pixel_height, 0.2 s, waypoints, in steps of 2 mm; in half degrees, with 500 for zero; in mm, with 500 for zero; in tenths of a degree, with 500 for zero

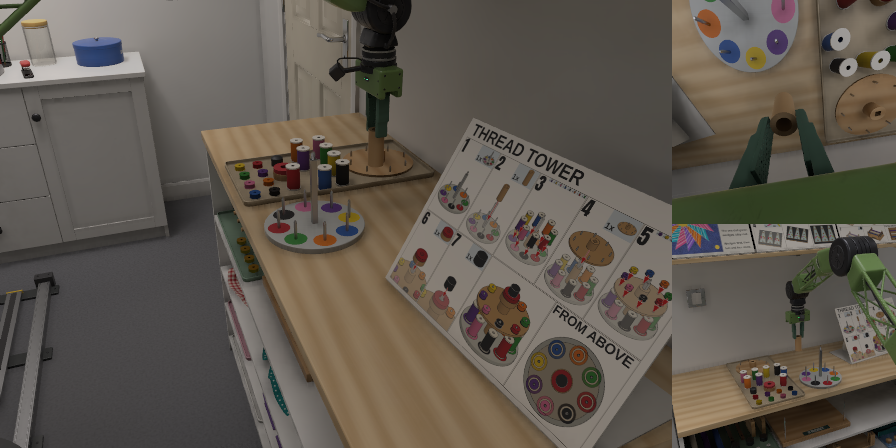R 80 385 1072, 1 100 0, -39 0 92, 30. Base. Camera 1369, 0 48 88, 100 0 0

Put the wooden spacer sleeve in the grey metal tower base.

R357124506500500501470 B500500500
